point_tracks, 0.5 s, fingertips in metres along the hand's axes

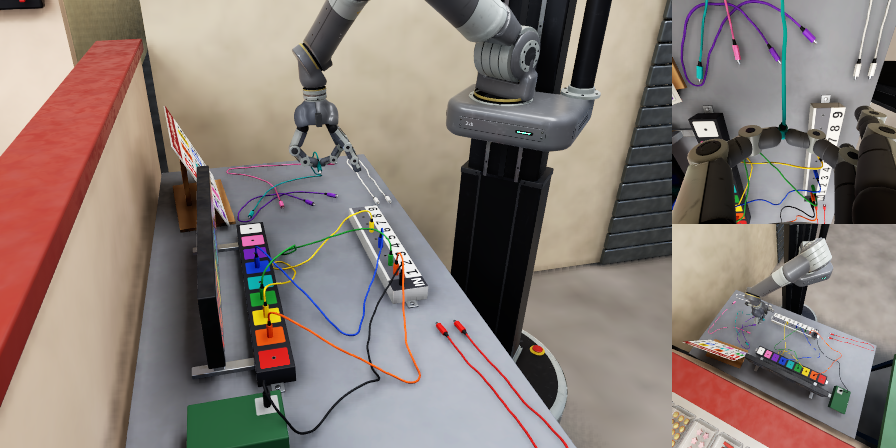R -44 -158 1472, 5 90 44, 99 -11 11, 4, tips 0 -15 159, 30 100 174, 0 12 161, -30 95 177. Base. Camera 1535, -1 -88 -48
0: (315.5, 119.4, 1.419)
1: (314.0, 164.0, 1.471)
2: (322.9, 163.1, 1.474)
3 thumb: (0.000, -0.015, 0.159)
4 index: (0.030, 0.100, 0.174)
5 middle: (0.000, 0.012, 0.161)
6 ring: (-0.030, 0.095, 0.177)
base: (0.000, 0.000, 0.000)

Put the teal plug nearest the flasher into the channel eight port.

0: (344.9, 131.3, 1.356)
1: (338.9, 169.4, 1.440)
2: (346.4, 168.7, 1.443)
3 thumb: (0.000, 0.005, 0.145)
4 index: (0.030, 0.101, 0.174)
5 middle: (0.000, -0.019, 0.138)
